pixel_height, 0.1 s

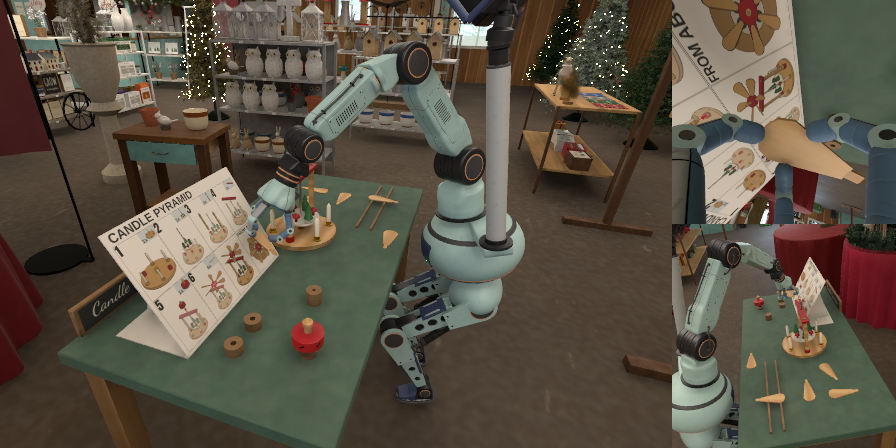R -183 468 809, -45 86 -25, 56 6 -83, 44, tips 0 -28 133, 27 15 134, -27 15 134. Base. Camera 624, 1 47 88, 100 -2 0

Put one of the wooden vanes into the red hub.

R260253133501493501485t500517490i471488480m528487481
